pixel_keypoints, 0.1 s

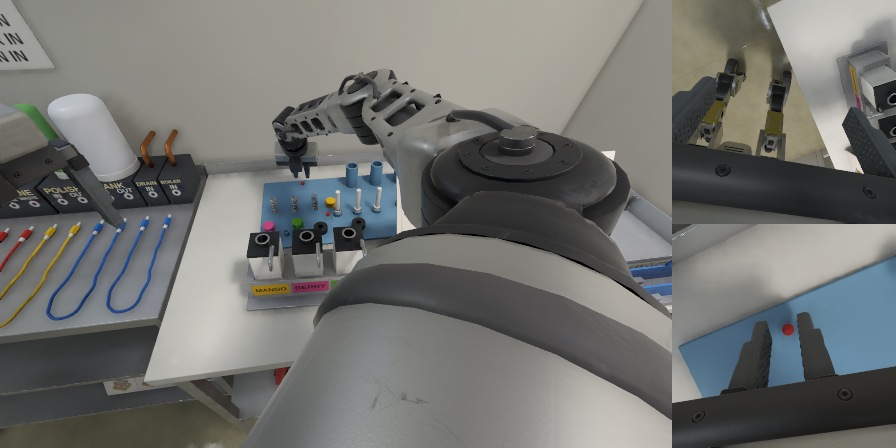R -103 -151 832, 2 37 93, 100 3 -3, 24. L -272 28 261, 0 70 72, 49 -62 61, 110. Base. Head -61 46. Camera 541, 0 -70 -72

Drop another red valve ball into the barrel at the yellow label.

R460386501458423501472424501 L106368497 B500500500
